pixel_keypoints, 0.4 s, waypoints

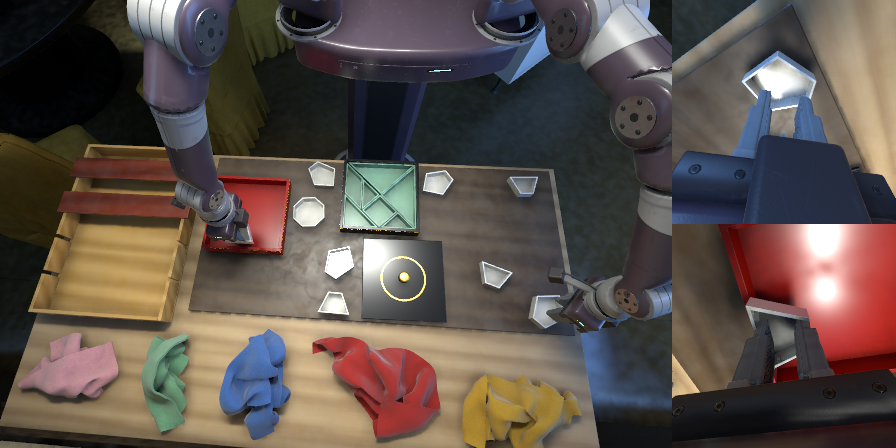R -231 18 815, 3 34 94, 7 -94 33, 24. L 475 181 728, 3 34 94, -70 68 -22, 27. Base. Camera 1645, -3 -34 -94

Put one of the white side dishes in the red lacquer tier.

R388488529403530524407500526 L749618548 B500500500
